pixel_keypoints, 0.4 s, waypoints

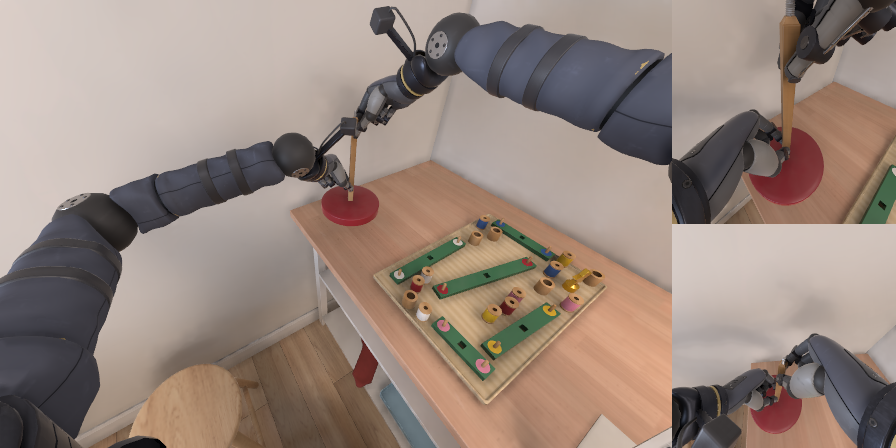R 43 -192 541, -50 68 54, -10 -67 74, 0, tips 14 45 123, 16 65 125, 6 45 62, -10 43 56, -22 42 51. L 35 -86 632, 57 55 61, 16 66 -73, 0, tips 15 -49 119, 15 -69 127, 6 -45 62, -10 -43 55, -22 -42 51. Base. Head 14 42. Camera 539, 0 -74 -67

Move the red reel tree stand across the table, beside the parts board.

R565271486531365470527357478t507536477i507460478m500499501r500500501l500500500 L493399461523454475518444483t509466473i510549476m500500500r500500500l500500500 B500500500
